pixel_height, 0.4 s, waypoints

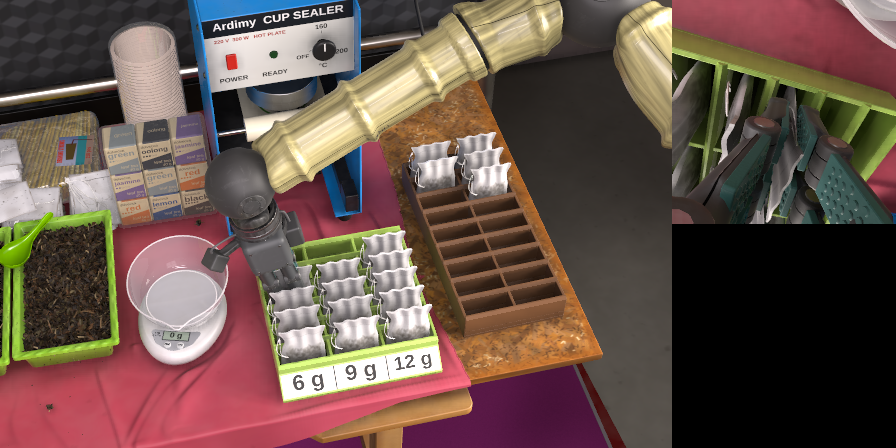R -97 1204 971, 18 98 11, -23 -7 97, 7. Base. Camera 1274, -2 74 67, 100 2 0

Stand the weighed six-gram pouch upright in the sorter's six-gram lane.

R283282069500500500510 B500500500
